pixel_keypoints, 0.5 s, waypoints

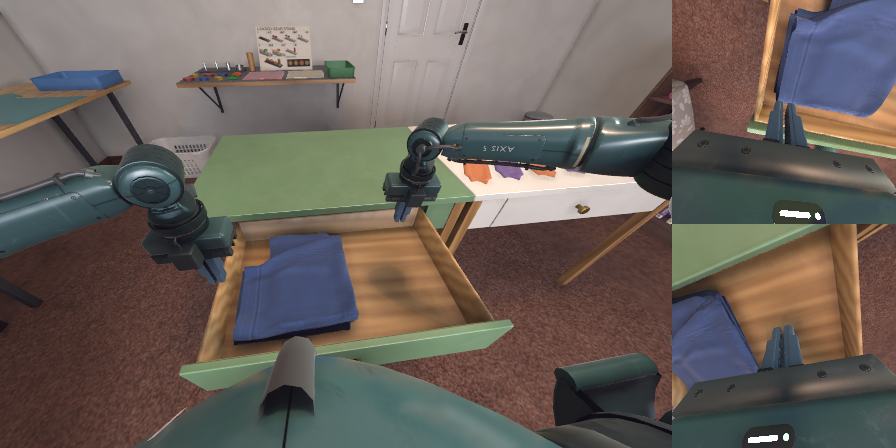R 162 -20 568, -3 64 76, 100 -1 5, 4. L -221 94 414, 0 73 68, 99 -10 11, 5. Base. Head -9 43. Camera 553, 0 -73 -68

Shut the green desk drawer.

R592433458574490468580490466 L292511480340579484329582486 B500500500
